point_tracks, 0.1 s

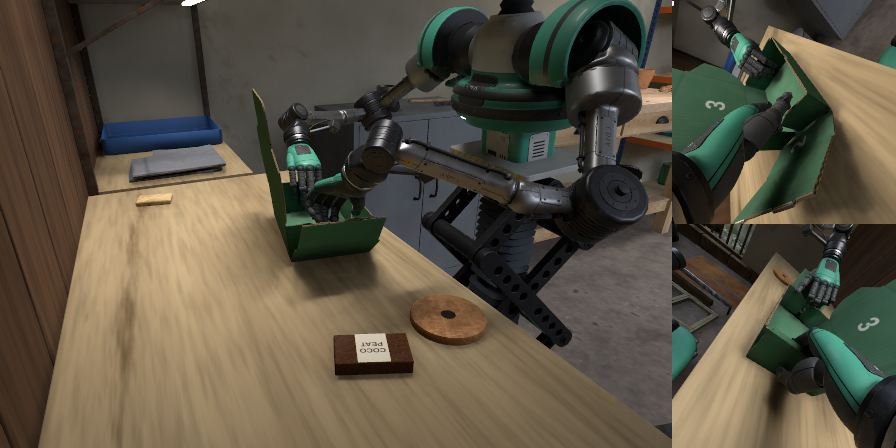R -54 -58 1056, 6 97 22, 26 20 -95, 4, tips 15 43 122, 21 61 124, 4 62 124, -12 63 121, -28 65 110. L -5 23 804, -29 91 31, 30 39 -87, 0, tips 64 -96 80, 22 -73 101, 5 -75 107, -12 -70 101, -31 -62 87. Base. Camera 1241, -1 -92 -40
0: (308.5, 148.4, 1.030)
1: (311.2, 198.3, 1.067)
2: (313.3, 199.7, 1.045)
3: (0.015, 0.043, 0.122)
4: (0.021, 0.061, 0.124)
5: (0.004, 0.062, 0.124)
6: (-0.012, 0.063, 0.121)
7: (-0.028, 0.065, 0.110)
10: (352.1, 173.7, 0.767)
11: (334.0, 237.9, 0.795)
12: (330.8, 233.3, 0.813)
13: (0.064, -0.096, 0.080)
14: (0.022, -0.073, 0.101)
15: (0.005, -0.075, 0.107)
16: (-0.012, -0.070, 0.101)
17: (-0.031, -0.062, 0.087)
base: (0.000, 0.000, 0.000)

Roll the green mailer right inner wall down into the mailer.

0: (308.1, 148.0, 1.031)
1: (311.1, 198.2, 1.065)
2: (312.8, 199.3, 1.046)
3: (0.017, 0.061, 0.114)
4: (0.020, 0.048, 0.119)
5: (0.004, 0.055, 0.121)
6: (-0.012, 0.059, 0.120)
7: (-0.028, 0.061, 0.109)
10: (352.2, 174.8, 0.768)
11: (334.3, 239.0, 0.796)
12: (331.2, 234.5, 0.814)
14: (0.023, -0.073, 0.102)
15: (0.005, -0.076, 0.108)
17: (-0.031, -0.062, 0.086)
